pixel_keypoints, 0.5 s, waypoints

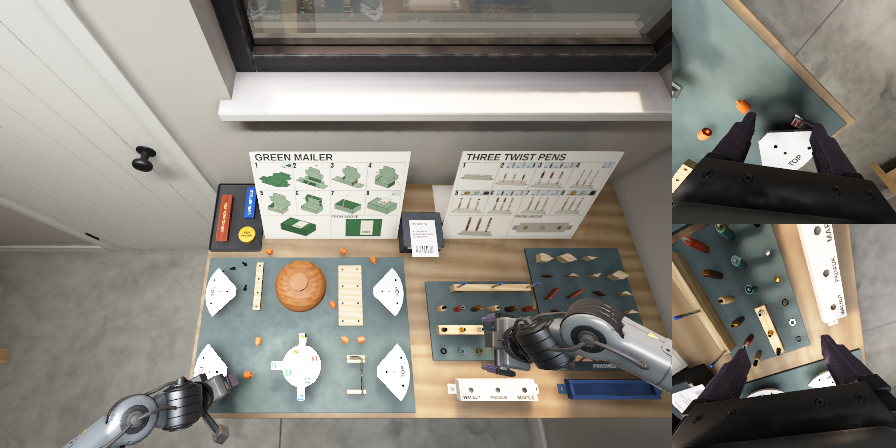R 359 280 731, 0 36 93, -17 92 -36, 94. L -294 420 786, 0 36 93, -85 49 -19, 73. Base. Head 0 69. Camera 1812, 0 -36 -93

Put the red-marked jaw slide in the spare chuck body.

R679676500 L345770513349764518385751505
